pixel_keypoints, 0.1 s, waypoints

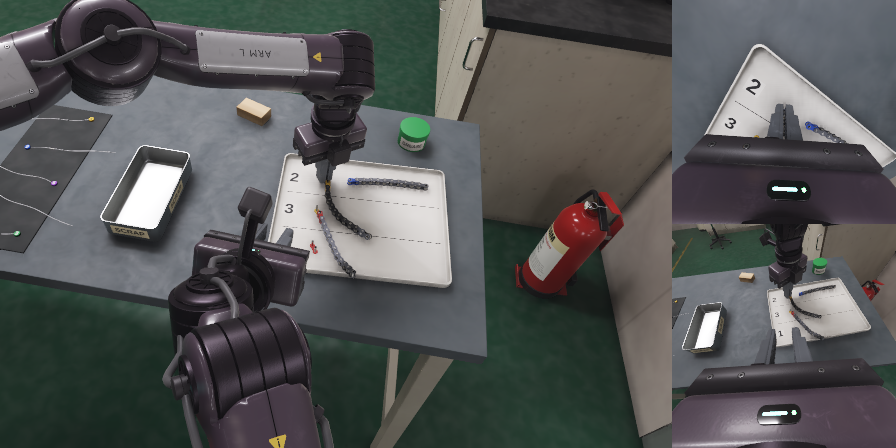R -76 15 616, 13 -32 94, 98 20 -6, 22. L -21 -89 901, -11 54 84, 89 -32 33, 2. Camera 688, 8 -60 -80

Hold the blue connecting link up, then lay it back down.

R407579500420511499453522500 L491356514492421514476428511
